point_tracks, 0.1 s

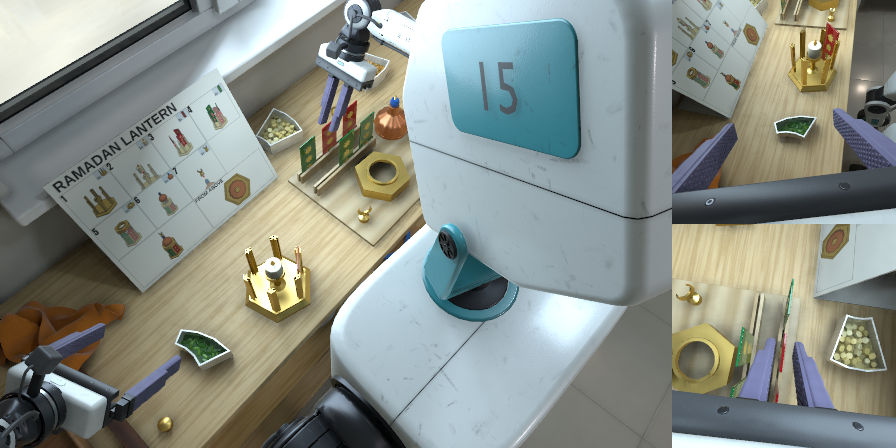R -17 -239 1117, -27 73 63, -75 -57 34, 24. L -314 194 738, 25 -16 96, 93 32 -19, 128. Base. Camera 978, 0 -51 -86
0: (342.3, 74.3, 1.041)
1: (334.8, 126.1, 1.110)
2: (321.0, 116.7, 1.124)
10: (73.7, 385.5, 0.623)
11: (174.5, 365.9, 0.724)
12: (93.6, 330.7, 0.752)
base: (0.000, 0.000, 0.000)

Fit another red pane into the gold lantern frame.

0: (342.2, 84.0, 1.064)
1: (334.8, 134.2, 1.132)
2: (321.2, 124.9, 1.147)
